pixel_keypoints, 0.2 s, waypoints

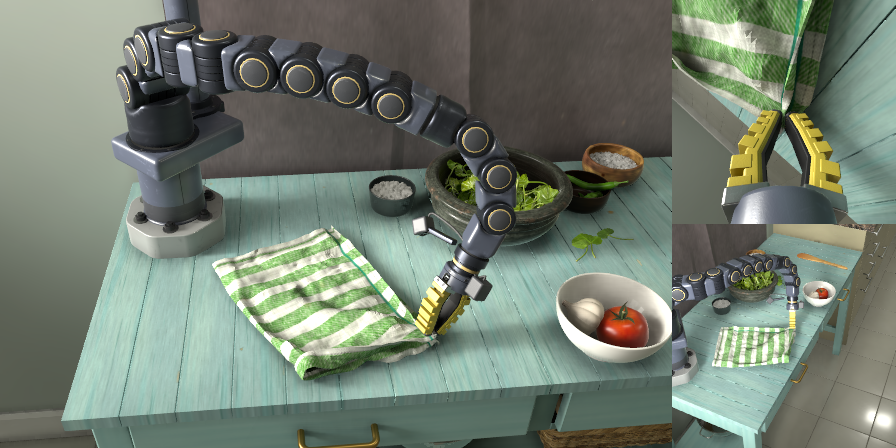R 134 136 896, -41 85 31, 77 14 62, 1. Camera 669, 0 -81 -58

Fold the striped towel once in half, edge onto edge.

R643534503590642495611644510
